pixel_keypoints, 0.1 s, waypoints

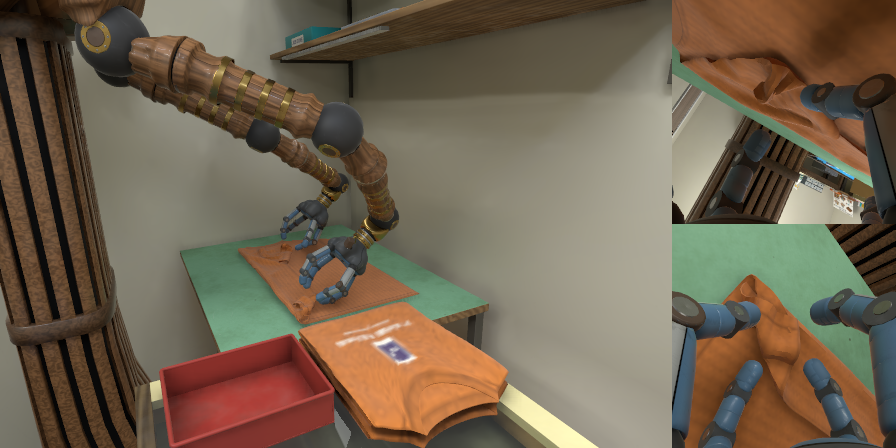R -58 179 1163, -70 70 -15, -45 -26 85, 65, tips 0 -42 179, 45 0 179, 0 42 179, -45 0 179. L -167 63 1600, -63 77 -9, 71 61 35, 47, tips 0 34 179, 146 0 158, 0 -32 179, -146 0 157. Base. Camera 1377, -3 -96 -28

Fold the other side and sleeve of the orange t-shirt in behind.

R504539489487603496473584502t500500500i500500500m500499500r500500500 L473479492468527501448511494t500510500i500500500m500488500r500500500 B500500500
